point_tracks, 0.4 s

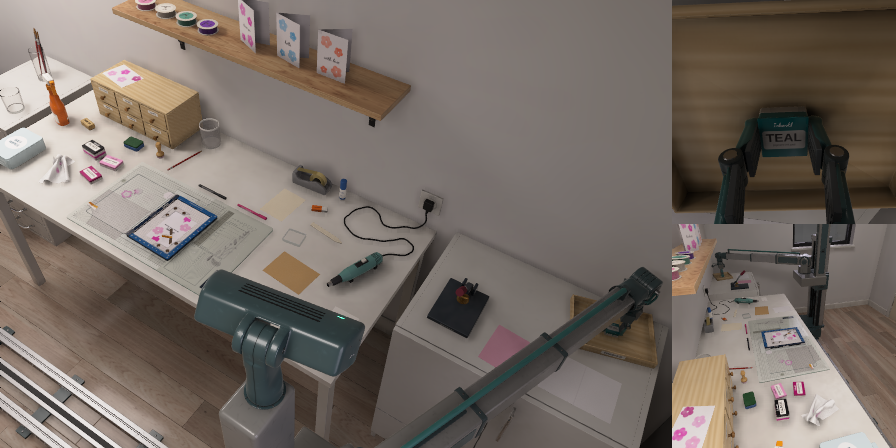R 867 325 1811, -5 69 72, 96 24 -16, 39. Base. Camera 2303, 6 -69 -72
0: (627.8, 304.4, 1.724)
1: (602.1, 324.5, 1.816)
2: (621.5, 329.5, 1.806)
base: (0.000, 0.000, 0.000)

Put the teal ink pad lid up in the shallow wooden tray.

0: (627.7, 304.6, 1.725)
1: (597.2, 323.4, 1.819)
2: (626.3, 330.9, 1.805)
